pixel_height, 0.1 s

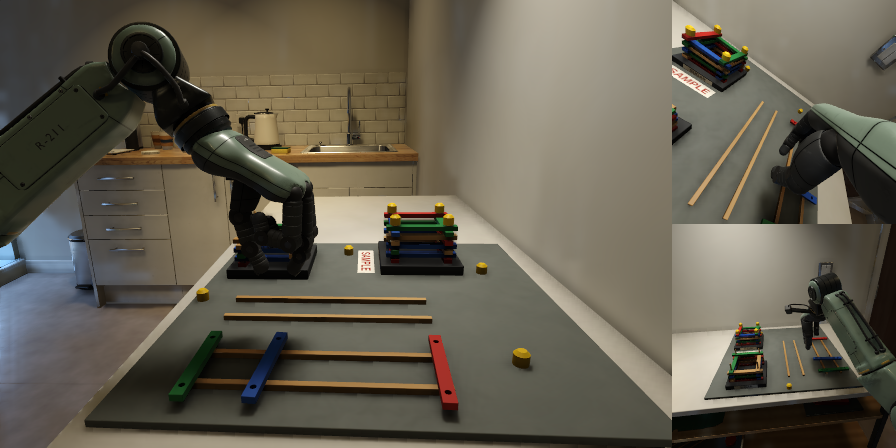R -76 179 487, 0 100 0, 99 0 -14, 10, tips 20 36 148, 21 77 150, 8 52 89, -13 49 79. Base. Camera 284, 0 26 96, 100 2 0

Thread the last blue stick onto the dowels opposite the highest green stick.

R270285092499501499499t500500500i500499500m500499500r500500499 B500500500
